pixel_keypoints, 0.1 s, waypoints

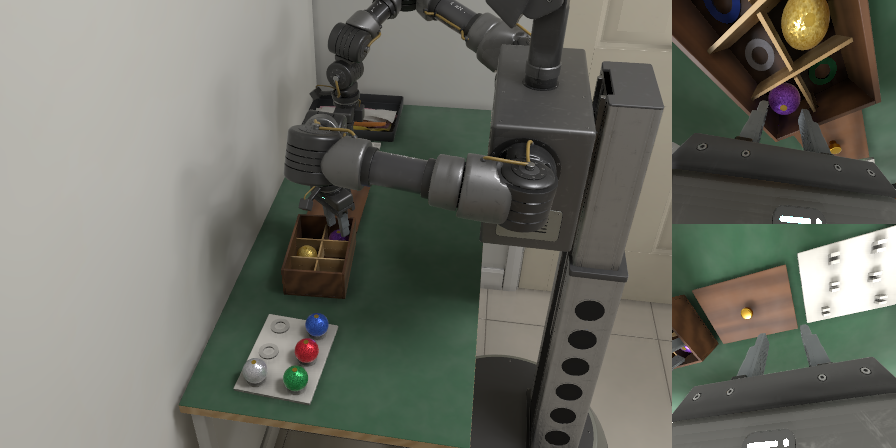R 29 -210 1859, 3 79 61, 20 -60 77, 45. L 5 5 1709, 15 73 67, -60 -47 65, 44. Base. Camera 1120, -4 -79 -61

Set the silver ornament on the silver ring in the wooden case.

R509319500 L493435493493483494509502494
